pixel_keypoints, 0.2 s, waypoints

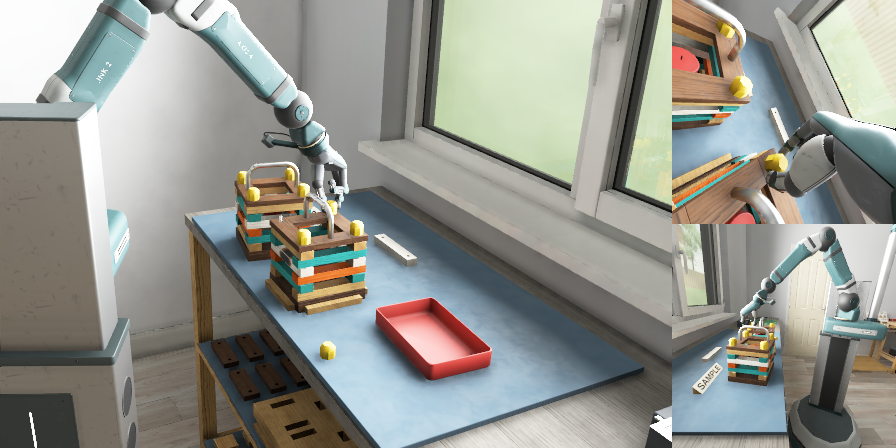R -10 -42 1506, 6 98 18, 64 -17 74, 14, tips 15 25 124, 15 66 124, 7 43 71. Base. Camera 714, 3 -92 -38

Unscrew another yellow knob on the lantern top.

R503390484489469504501469495t499501500i500500500m499500502 B500500500
